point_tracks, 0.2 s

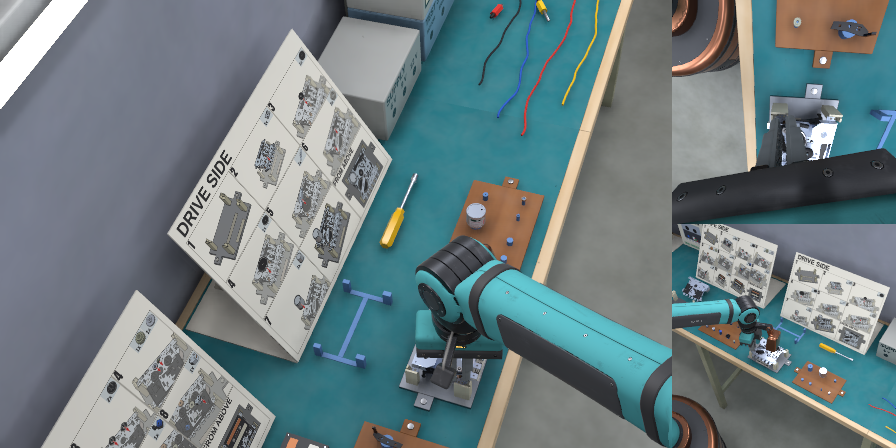R 170 203 1306, 10 61 79, -99 0 13, 7. Camera 2014, -10 -61 -79
0: (458.3, 323.9, 1.212)
1: (468.2, 369.8, 1.304)
2: (448.5, 369.3, 1.308)

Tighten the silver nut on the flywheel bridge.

0: (454.8, 322.9, 1.213)
1: (462.4, 373.2, 1.302)
2: (447.8, 364.2, 1.313)
